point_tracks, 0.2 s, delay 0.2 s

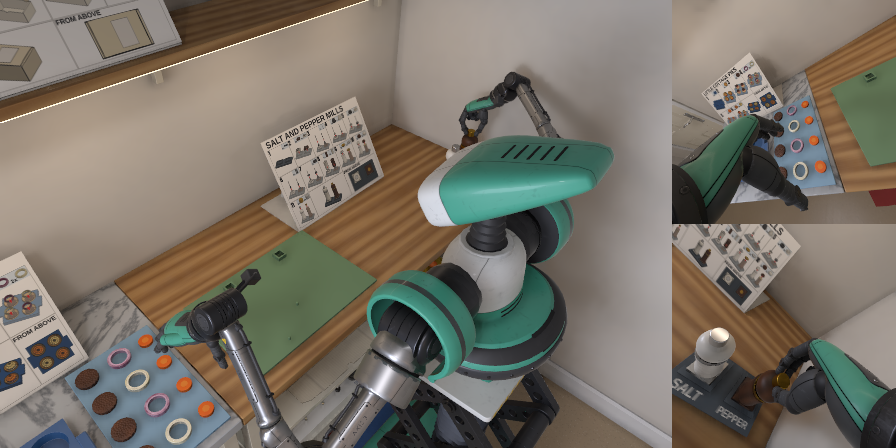R 460 -314 1669, 0 76 65, -84 -35 41, 17, tips 15 31 124, 23 62 124, 6 64 125, -10 40 65, -22 39 58. L -264 242 942, 0 76 66, 88 31 -36, 96, tips 15 12 123, 21 -106 124, 4 -106 125, -13 -107 122, -28 -104 102. Base. Camera 1037, 0 -76 -65
0: (477.2, 97.7, 1.591)
1: (475.8, 131.9, 1.661)
2: (465.4, 128.9, 1.676)
3: (0.015, 0.031, 0.124)
4: (0.023, 0.062, 0.124)
5: (0.006, 0.064, 0.125)
6: (-0.010, 0.040, 0.065)
7: (-0.022, 0.039, 0.058)
10: (184.7, 309.3, 0.863)
11: (221.5, 361.8, 0.921)
12: (174.1, 337.6, 0.962)
13: (0.015, 0.012, 0.123)
14: (0.021, -0.106, 0.124)
15: (0.004, -0.106, 0.125)
16: (-0.013, -0.107, 0.122)
17: (-0.028, -0.104, 0.102)
base: (0.000, 0.000, 0.000)

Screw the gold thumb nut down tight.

0: (477.0, 97.0, 1.591)
1: (472.5, 131.2, 1.662)
2: (468.9, 128.4, 1.676)
3: (0.017, 0.046, 0.119)
4: (0.022, 0.055, 0.122)
5: (0.006, 0.055, 0.122)
6: (-0.010, 0.040, 0.061)
7: (-0.021, 0.040, 0.054)
10: (184.6, 309.4, 0.863)
11: (221.5, 361.9, 0.921)
12: (174.0, 337.6, 0.962)
